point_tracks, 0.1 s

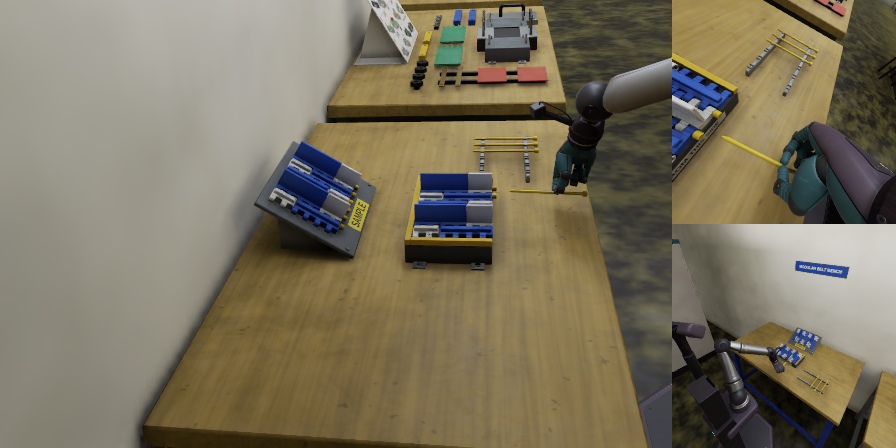R 462 -59 1642, -19 96 23, 20 -19 96, 0, tips 18 36 106, 20 51 108, 6 44 68, -10 41 60, -21 40 54. Base. Camera 766, -8 -89 -45
0: (570.4, 138.8, 1.614)
1: (555.9, 195.7, 1.632)
2: (555.3, 194.2, 1.651)
3: (0.018, 0.036, 0.106)
4: (0.020, 0.051, 0.108)
5: (0.006, 0.044, 0.068)
6: (-0.010, 0.041, 0.060)
7: (-0.021, 0.040, 0.054)
base: (0.000, 0.000, 0.000)

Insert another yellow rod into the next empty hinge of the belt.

0: (570.9, 147.6, 1.583)
1: (556.7, 205.7, 1.595)
2: (555.9, 204.6, 1.614)
3: (0.018, 0.039, 0.105)
4: (0.020, 0.048, 0.106)
7: (-0.021, 0.040, 0.055)
